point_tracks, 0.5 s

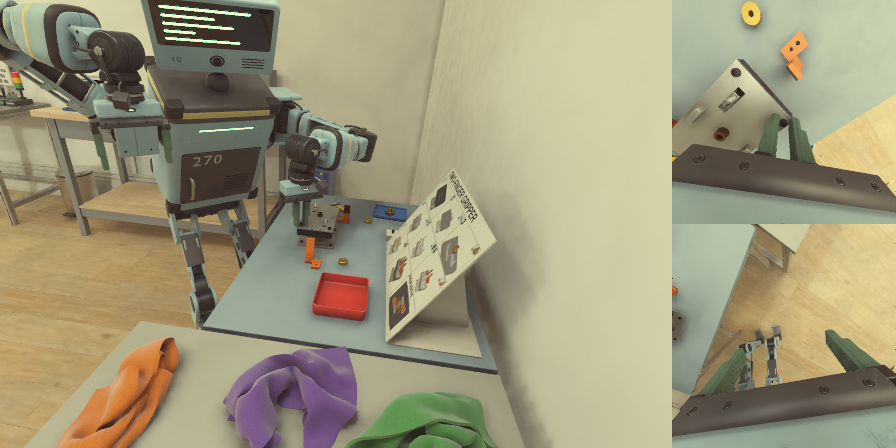R -423 -137 744, -6 89 44, -80 22 -56, 110. L -100 -7 986, -7 89 44, -87 17 -46, 16. Base. Camera 531, 7 -89 -45
0: (126.0, 100.1, 0.691)
1: (169.7, 155.6, 0.781)
2: (101.7, 162.7, 0.708)
10: (300.9, 180.4, 0.932)
11: (294.1, 221.6, 0.977)
12: (305.6, 219.5, 0.994)
base: (0.000, 0.000, 0.000)

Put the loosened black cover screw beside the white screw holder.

0: (126.1, 100.1, 0.691)
1: (169.7, 155.6, 0.781)
2: (101.7, 162.8, 0.708)
10: (301.2, 180.6, 0.932)
11: (295.6, 218.6, 0.995)
12: (304.7, 222.7, 0.976)
